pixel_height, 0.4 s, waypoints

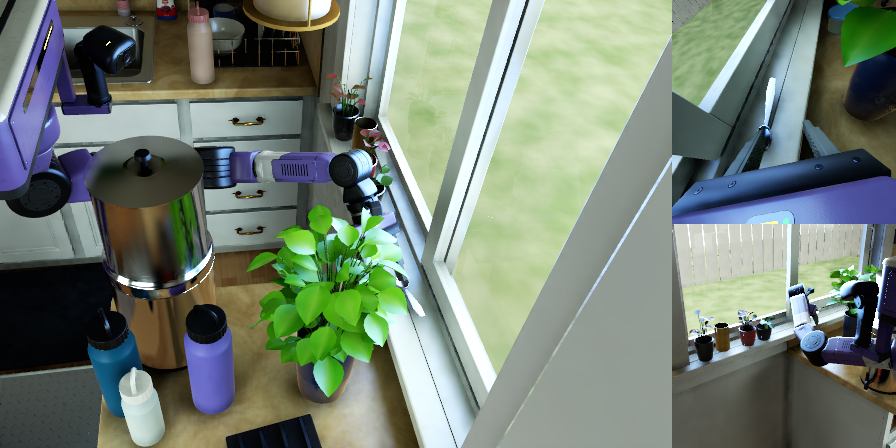R 198 958 838, 38 74 -55, -83 1 -56, 64. Camera 982, 6 69 72, 100 -9 0

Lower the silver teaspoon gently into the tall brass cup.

R388281026500500501500
